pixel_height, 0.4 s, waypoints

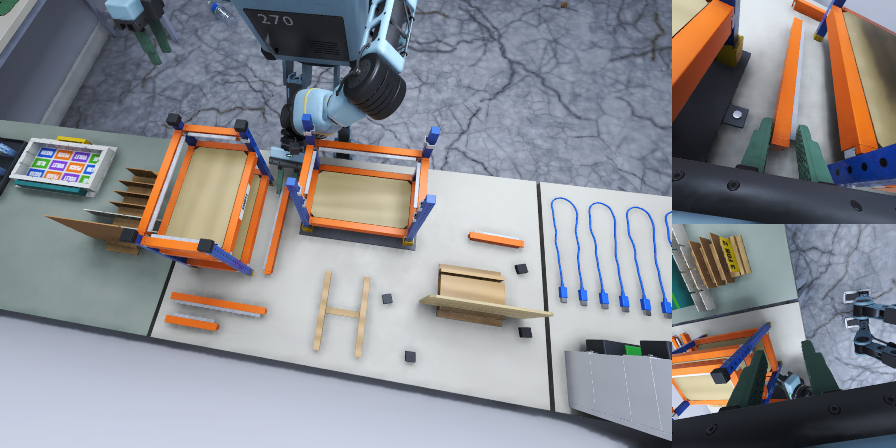R -428 506 608, -5 98 -20, 15 21 97, 39. L -189 814 401, -21 57 -80, -98 -14 16, 27. Base. Camera 834, -4 94 34, 100 5 0

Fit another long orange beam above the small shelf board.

L285185029500500500473 B500500500
